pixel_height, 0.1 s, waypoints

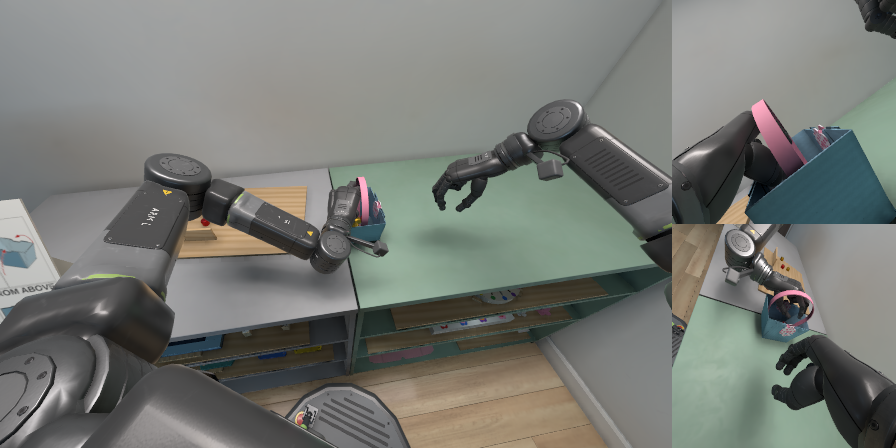R 271 367 403, 0 100 0, -94 0 35, 22, tips 15 28 125, 24 65 125, 6 65 125, -10 40 66, -21 39 60. L 45 418 480, 19 64 75, -13 77 -62, 24, tips 15 -27 124, 24 -66 126, 7 -67 125, -10 -40 66, -22 -39 59. Base. Head 22 44. Camera 508, -1 73 69, 100 2 0

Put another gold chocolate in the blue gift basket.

R451204141500500500499t500500500i500500500m500500500r500500500l499500499 L348191139510482475499t500500500i500500500m500500500r500500500l501500499 B500500500 E499500
